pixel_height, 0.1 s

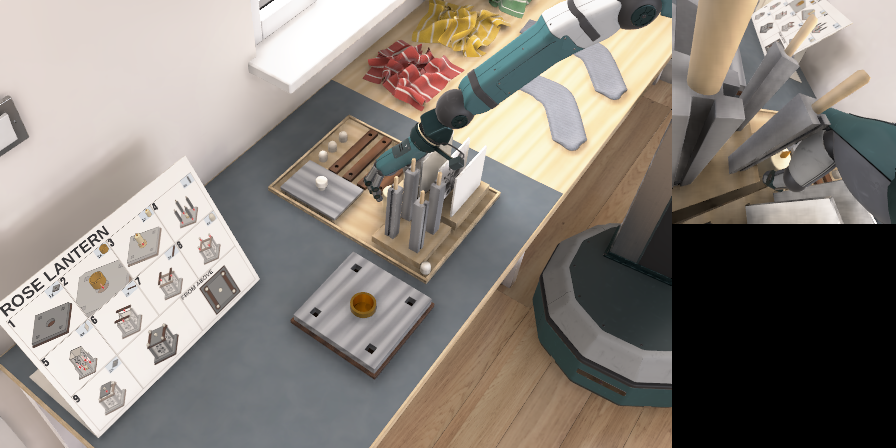R 111 1137 1022, 0 100 0, -99 0 -11, 44, tips 15 17 125, 24 76 125, 7 76 126. Base. Camera 1197, -1 77 64, 100 1 0

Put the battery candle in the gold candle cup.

R391193054500500500492t500505500i500495500m500495500 B500500500
